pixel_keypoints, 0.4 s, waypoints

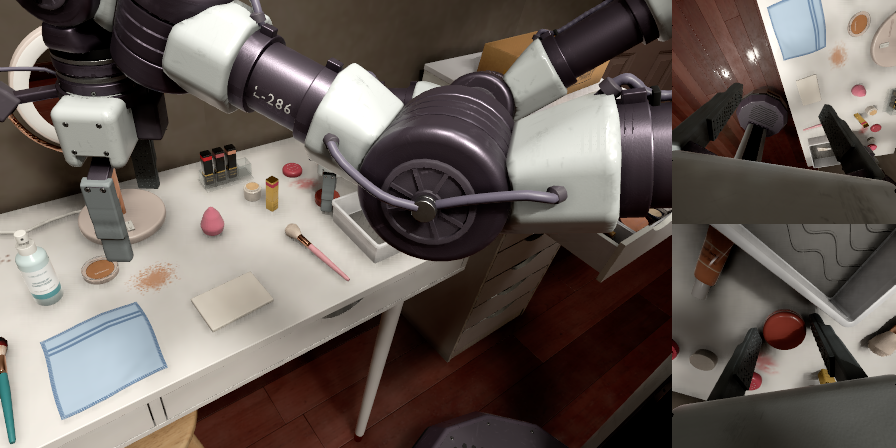R -15 -56 973, -9 75 66, -11 65 -76, 64. L -207 -14 481, -9 75 65, -6 -66 75, 104. Camera 1359, 9 -75 -65

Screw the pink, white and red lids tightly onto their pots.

R494348472483409473495444477 L272318500313427500281542500
